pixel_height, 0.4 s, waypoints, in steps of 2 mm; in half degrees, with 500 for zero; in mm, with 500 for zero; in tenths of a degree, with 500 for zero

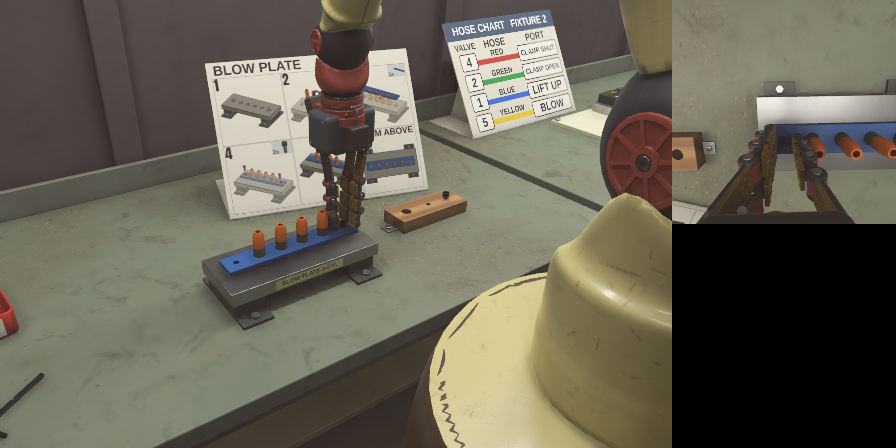R 10 442 823, 0 100 0, -82 1 -58, 19. Base. Camera 1392, 0 49 87, 100 0 0

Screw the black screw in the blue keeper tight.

R341210478500464500499 B500500500
